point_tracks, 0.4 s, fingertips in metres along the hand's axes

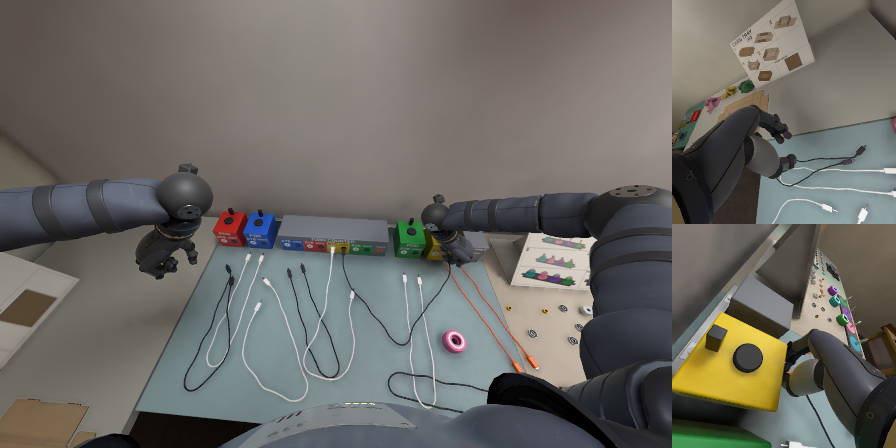R 369 113 730, 1 63 78, 97 19 -17, 5, tips 14 38 124, 24 58 126, 7 58 126, -10 43 56, -22 42 51. L -342 85 497, -1 60 80, 96 -22 18, 24, tips 15 -27 124, 23 -66 125, 6 -67 125, -10 -40 66, -21 -39 60. Base. Head -7 50. Camera 679, 0 -64 -77
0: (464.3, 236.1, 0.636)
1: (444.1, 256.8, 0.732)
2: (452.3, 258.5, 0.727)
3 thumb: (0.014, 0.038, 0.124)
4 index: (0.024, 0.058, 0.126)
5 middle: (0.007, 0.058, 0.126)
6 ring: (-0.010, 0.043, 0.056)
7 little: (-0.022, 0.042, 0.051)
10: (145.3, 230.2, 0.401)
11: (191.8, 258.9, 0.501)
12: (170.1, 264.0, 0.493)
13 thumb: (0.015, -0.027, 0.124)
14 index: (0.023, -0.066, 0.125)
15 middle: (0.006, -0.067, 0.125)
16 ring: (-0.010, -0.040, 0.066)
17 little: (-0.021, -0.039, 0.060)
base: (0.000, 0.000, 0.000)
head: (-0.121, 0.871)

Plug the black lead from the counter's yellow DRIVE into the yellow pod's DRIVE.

0: (464.1, 234.9, 0.637)
1: (441.0, 255.3, 0.734)
2: (455.4, 258.2, 0.726)
3 thumb: (0.015, 0.026, 0.125)
4 index: (0.024, 0.066, 0.125)
5 middle: (0.006, 0.068, 0.125)
6 ring: (-0.010, 0.041, 0.063)
7 little: (-0.021, 0.039, 0.059)
10: (144.1, 230.3, 0.400)
11: (191.1, 259.0, 0.500)
12: (169.2, 264.1, 0.492)
14 index: (0.024, -0.067, 0.125)
17 little: (-0.021, -0.038, 0.060)
base: (0.000, 0.000, -0.001)
